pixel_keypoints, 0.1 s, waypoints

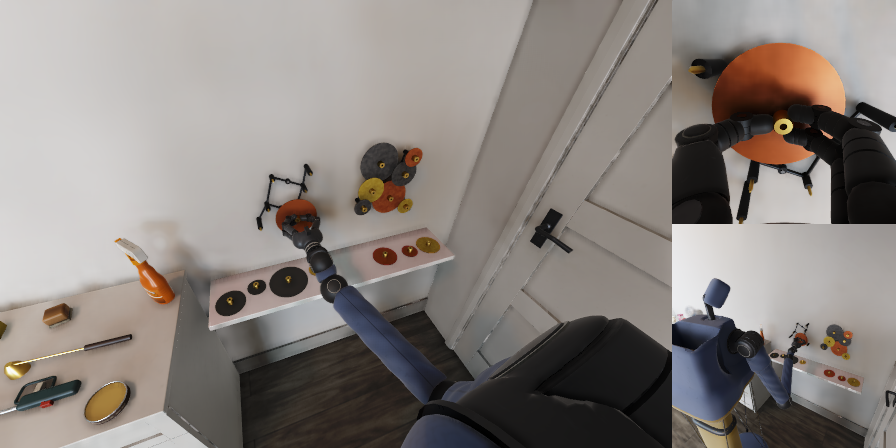R -159 -24 1020, -42 -58 69, -91 26 -33, 12, tips 0 -23 158, 15 14 161, -15 10 160. Base. Head -30 38. Camera 886, 0 -79 -61

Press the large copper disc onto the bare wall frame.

R469516502461488500457490504t500510496i500486491m500493497 B500501500 E501500
